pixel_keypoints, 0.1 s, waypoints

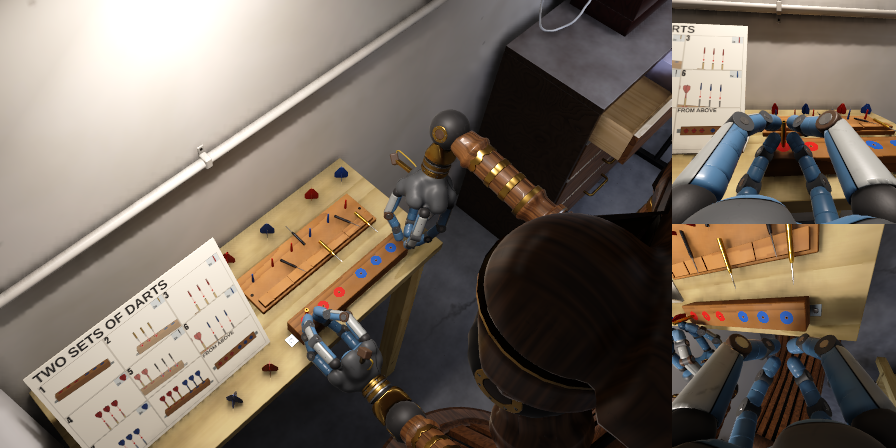R 166 28 1563, -23 78 59, 97 23 7, 22, tips 0 -21 179, 20 0 179, 0 20 179, -20 0 179. L -45 204 1471, -66 -68 33, 58 -73 -36, 20, tips 0 19 178, 18 0 178, 0 -20 179, -19 0 179. Base. Camera 1431, 3 -54 -84

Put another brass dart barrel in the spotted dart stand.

R588454500565514500579519500t500500500i500500500m500500500r500500500 L521700491489628493478650495t500501500i502500500m500498500r498500500 B500500500
